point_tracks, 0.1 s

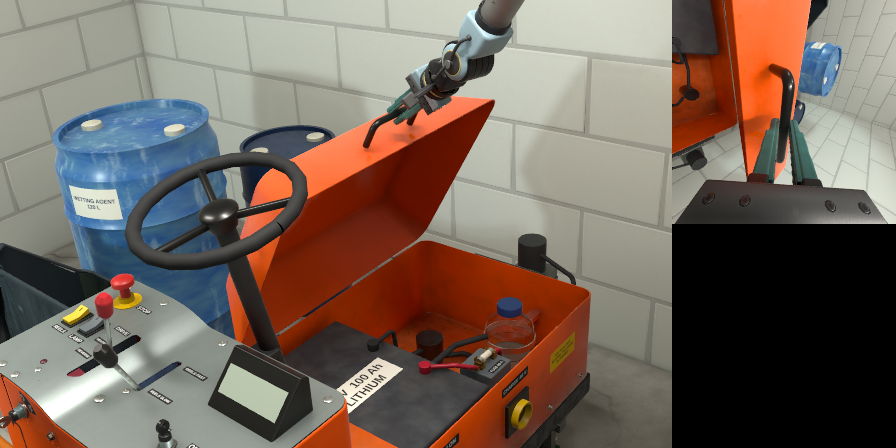R 119 -216 1608, -44 27 86, -51 -86 1, 14. Camera 1060, -9 -89 -45
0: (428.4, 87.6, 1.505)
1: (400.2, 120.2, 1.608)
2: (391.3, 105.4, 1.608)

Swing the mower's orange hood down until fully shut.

0: (447.8, 101.5, 1.486)
1: (417.7, 132.1, 1.589)
2: (412.0, 123.4, 1.590)
